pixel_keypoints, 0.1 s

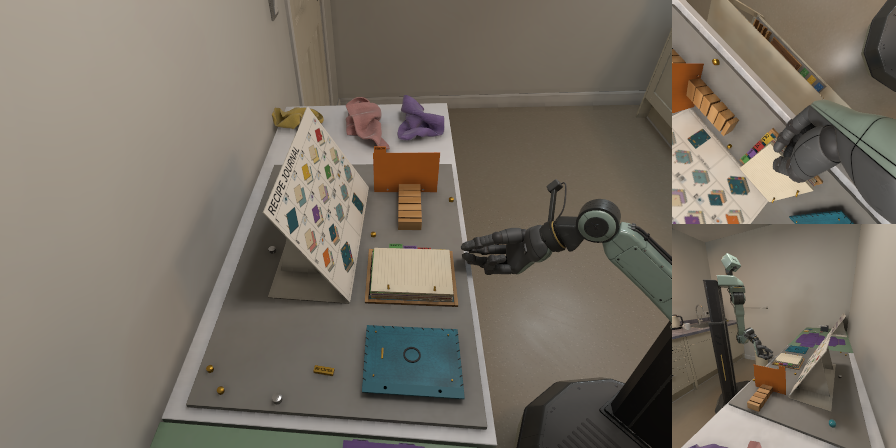R 305 57 1011, -98 6 20, 20 54 82, 7, tips 19 43 149, 31 68 150, 8 69 149, -13 48 78. Base. Camera 817, -8 -74 -67

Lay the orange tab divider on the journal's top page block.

R688532500632529497632541503t500498500i500503500m500502501r500500501 B500500500
